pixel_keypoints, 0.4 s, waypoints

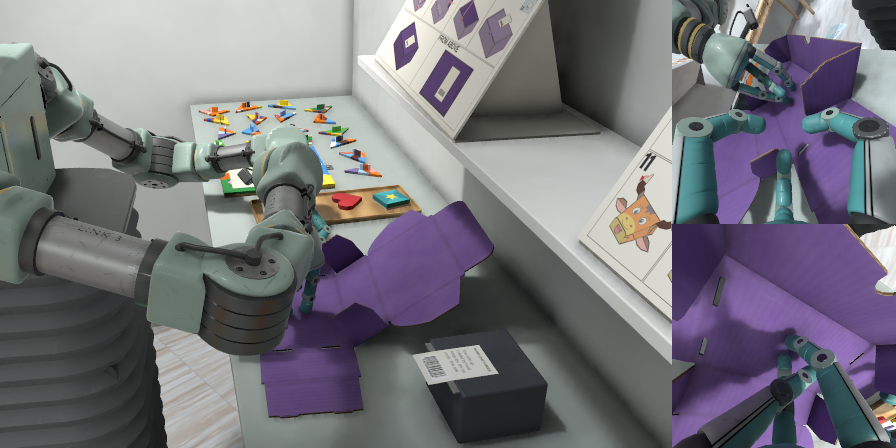R -60 126 1105, 2 81 59, -13 -58 80, 27, tips 0 34 130, 14 2 152, -13 9 155. L -68 28 1204, 11 72 -69, -88 39 26, 44, tips 0 30 132, 26 -15 132, -26 -15 133. Base. Camera 1386, 1 -90 -44

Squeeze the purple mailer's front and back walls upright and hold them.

R456546507462655503458623507t500500500i501503503m496499500 L455451500418551511502497490t500569500i563464501m438464501 B500500500
